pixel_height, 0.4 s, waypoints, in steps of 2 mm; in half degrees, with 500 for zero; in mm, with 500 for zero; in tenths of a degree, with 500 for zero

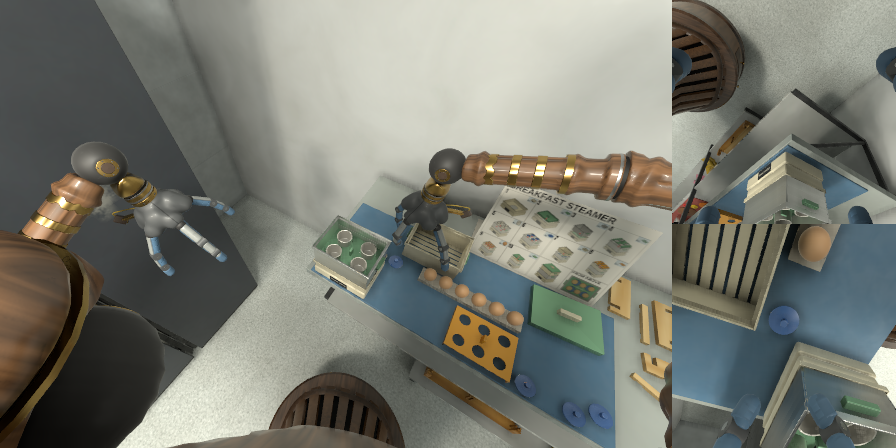R 241 675 474, -7 100 1, -84 -5 -53, 168, tips 0 -141 158, 140 0 160, 0 46 182, -46 0 182. L -379 596 404, 27 96 3, -76 20 62, 195, tips 0 110 179, 110 0 179, 0 -110 179, -110 0 179. Base. Camera 1691, 0 79 61, 100 0 0

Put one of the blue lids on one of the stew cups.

R410234509500500500484t500500500i500500500m500484497r516500498 L200238547 B500500500
